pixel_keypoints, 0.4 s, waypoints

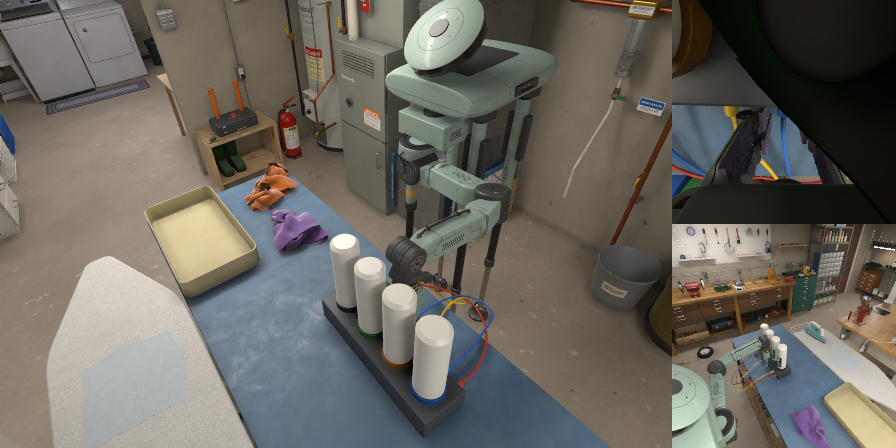R 179 259 1049, 9 77 63, -56 -49 67, 28. Base. Camera 922, -9 -77 -64

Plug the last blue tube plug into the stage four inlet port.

R570597499575653496561632502 B500500500
